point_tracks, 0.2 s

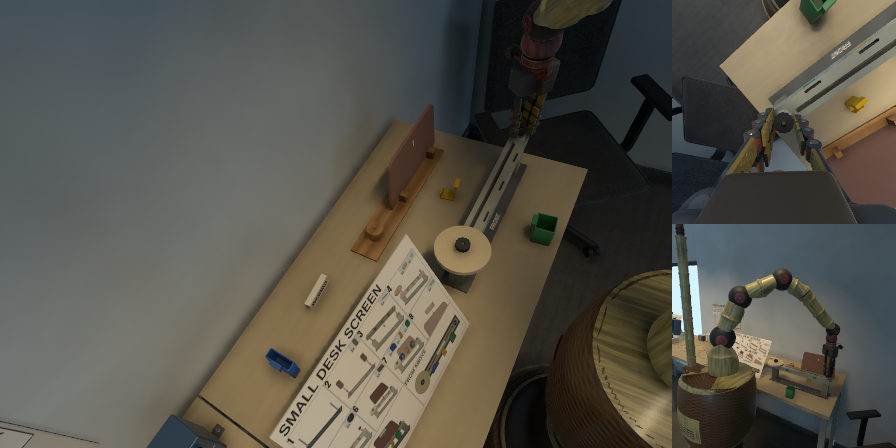R 468 -245 1028, 19 58 79, -90 43 -10, 30. Base. Camera 929, -18 -57 -80
0: (529.9, 85.2, 0.932)
1: (529.2, 121.6, 1.030)
2: (512.4, 129.6, 1.025)
base: (0.000, 0.000, 0.000)

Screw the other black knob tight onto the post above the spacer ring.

0: (530.1, 85.3, 0.932)
1: (531.0, 120.5, 1.031)
2: (510.2, 130.7, 1.024)
